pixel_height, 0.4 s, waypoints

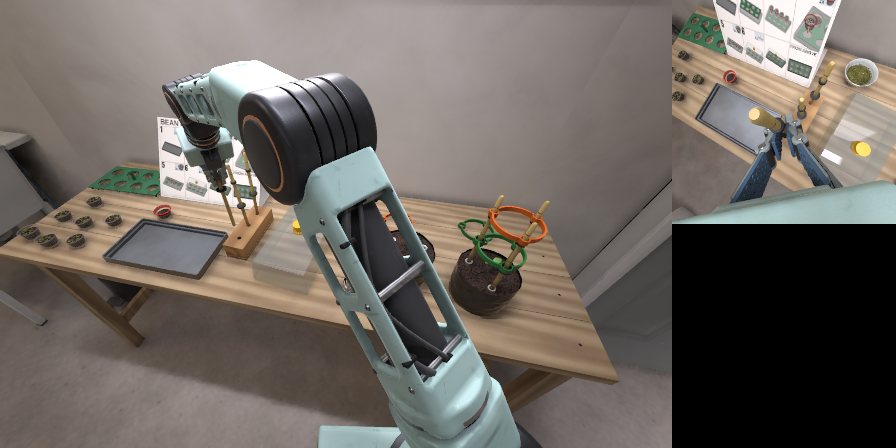R -310 414 613, -23 87 43, 88 0 47, 8. Base. Camera 690, 0 69 73, 100 0 0

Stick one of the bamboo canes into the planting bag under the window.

R261163325502500501492
